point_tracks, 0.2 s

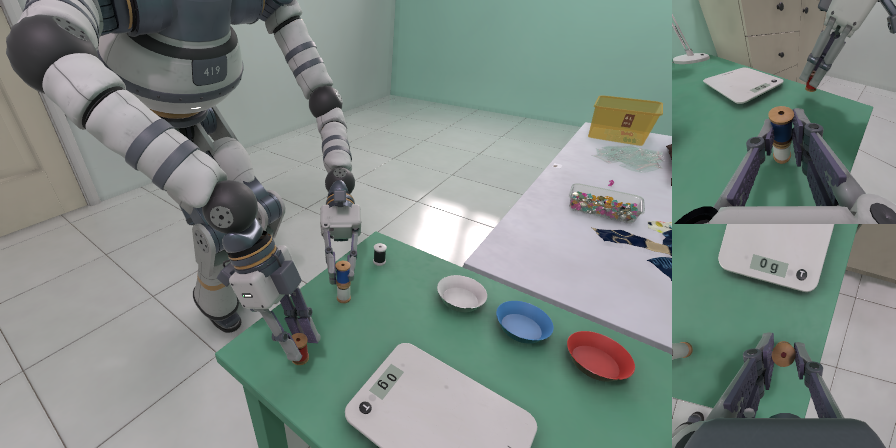R -58 177 568, 34 86 37, -42 49 -76, 26. L 11 89 712, 1 79 -61, -100 2 2, 21. Camera 945, -2 -84 -54
0: (264.5, 275.5, 0.523)
1: (304.0, 328.8, 0.585)
2: (289.0, 350.8, 0.550)
10: (339.7, 220.0, 0.785)
11: (329.7, 269.8, 0.713)
12: (351.4, 269.5, 0.712)

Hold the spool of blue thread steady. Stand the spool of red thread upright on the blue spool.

0: (273.6, 243.2, 0.525)
1: (310.7, 300.7, 0.586)
2: (298.1, 318.2, 0.556)
10: (339.4, 220.0, 0.785)
11: (330.8, 269.9, 0.713)
12: (350.0, 269.5, 0.712)
